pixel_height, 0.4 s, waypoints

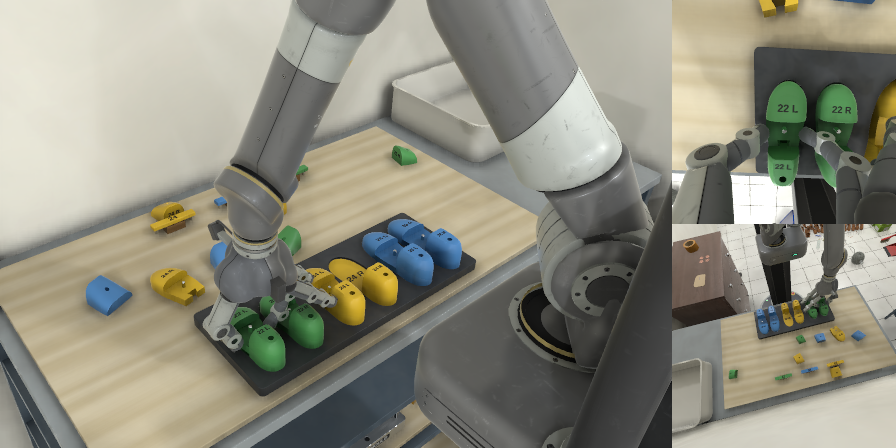R -101 722 713, -6 99 8, 77 0 64, 39, tips 0 -32 175, 30 126 156, 0 31 177, -30 126 155. Base. Camera 781, 2 59 81, 100 -3 0

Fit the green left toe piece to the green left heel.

R253330055500500501486t500536485i500500500m500466487r500503497 B500500500
